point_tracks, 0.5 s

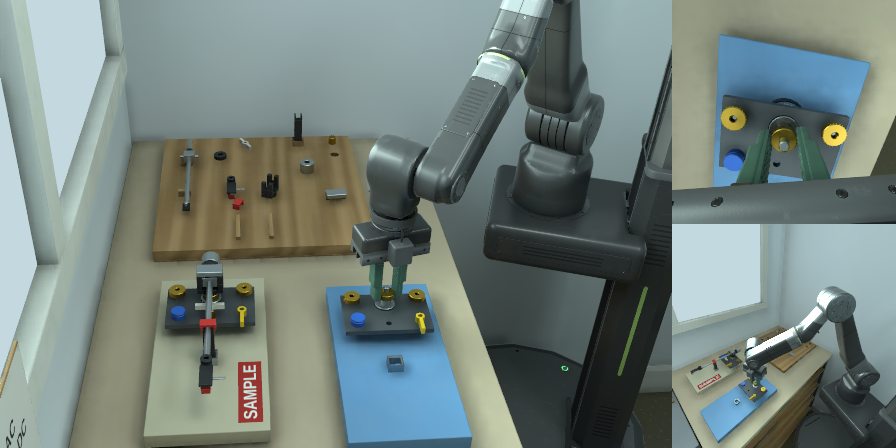R 79 102 1308, -4 83 56, 93 -17 31, 25. Base. Camera 888, 4 -83 -55
0: (391.4, 224.8, 1.241)
1: (372.2, 291.4, 1.301)
2: (398.5, 286.0, 1.315)
base: (0.000, 0.000, 0.000)

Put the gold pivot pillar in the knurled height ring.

0: (390.9, 232.2, 1.248)
1: (379.0, 296.7, 1.311)
2: (391.0, 294.1, 1.318)
